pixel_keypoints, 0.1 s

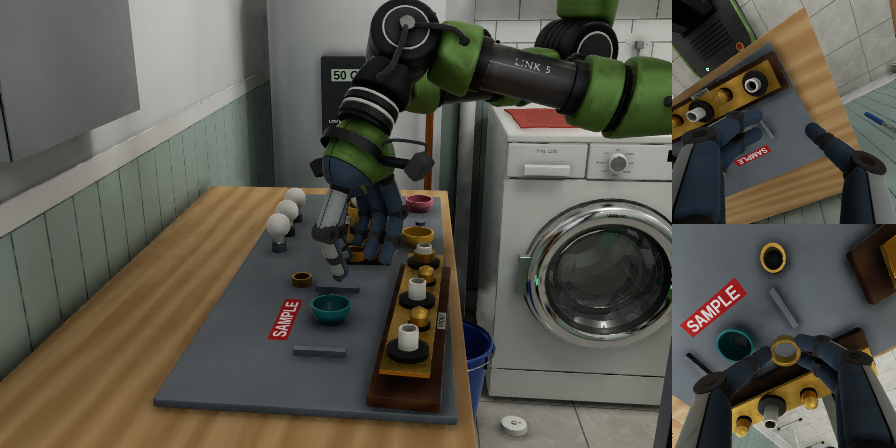R 28 35 1029, 1 94 34, 59 -27 76, 24, tips 0 -21 145, 12 20 146, -12 20 146. L 26 37 742, 2 94 33, -67 25 -70, 46, tips 0 32 145, 12 -31 146, -12 -31 146. Base. Camera 470, -1 -94 -33

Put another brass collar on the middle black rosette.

R545411448539534454549526445t500509497i500494498m500490497 L522389500502563498542535502t500501500i500500500m500500500 B500500500
